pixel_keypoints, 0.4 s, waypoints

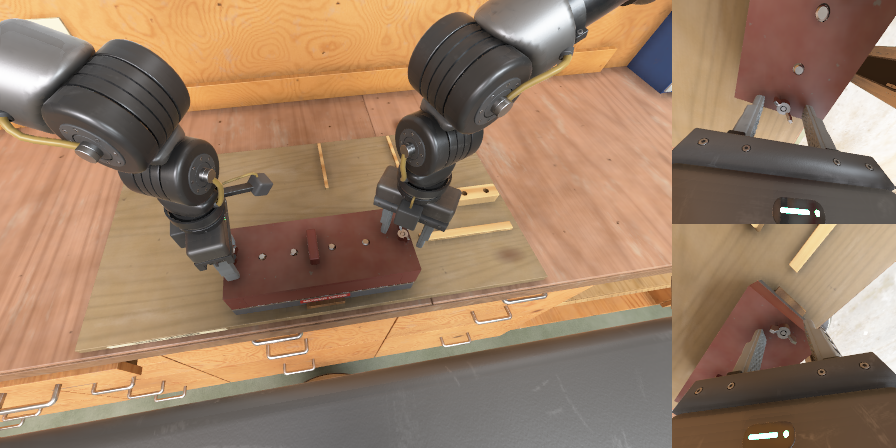R 116 15 523, 0 55 84, 89 38 -25, 54. L -175 54 498, 0 55 84, 29 80 -52, 54. Base. Head -9 57. Camera 563, 0 -55 -84

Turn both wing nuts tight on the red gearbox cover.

R582445499548524464584500534 L366485500414557526374538475 B500500500
